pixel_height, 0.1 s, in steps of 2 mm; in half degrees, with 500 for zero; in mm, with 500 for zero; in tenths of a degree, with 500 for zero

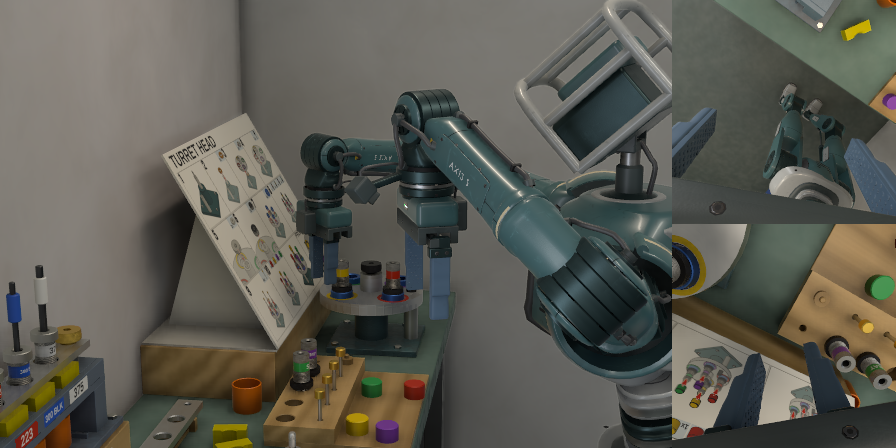R -26 510 1790, -2 100 1, 51 1 -86, 34. L 102 377 1234, 0 100 0, -16 0 99, 110. Base. Camera 1670, 0 23 97, 100 1 0

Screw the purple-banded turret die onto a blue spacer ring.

R318281577500451500500 L425292647
